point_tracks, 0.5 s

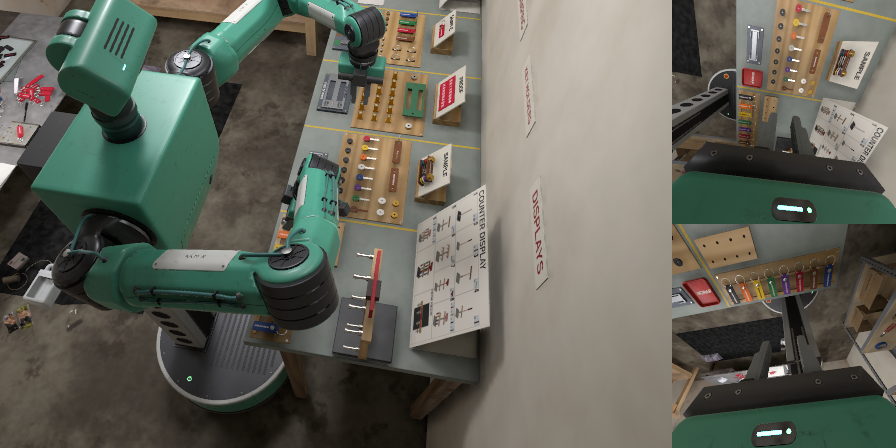R -115 -15 1121, -38 43 82, -17 84 -52, 38. L 63 -329 1182, -1 52 85, 99 15 -8, 21. Base. Camera 1299, 1 -52 -85
0: (304.5, 193.7, 1.023)
1: (291.2, 207.4, 1.136)
2: (286.0, 227.0, 1.106)
10: (361.6, 59.2, 1.080)
11: (366.7, 98.3, 1.181)
12: (351.2, 96.4, 1.184)
base: (0.000, 0.000, 0.000)

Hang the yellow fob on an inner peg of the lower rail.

0: (307.0, 221.4, 1.124)
1: (294.4, 231.6, 1.237)
2: (289.9, 250.1, 1.207)
10: (361.7, 59.7, 1.080)
11: (366.7, 98.6, 1.181)
12: (351.3, 96.7, 1.185)
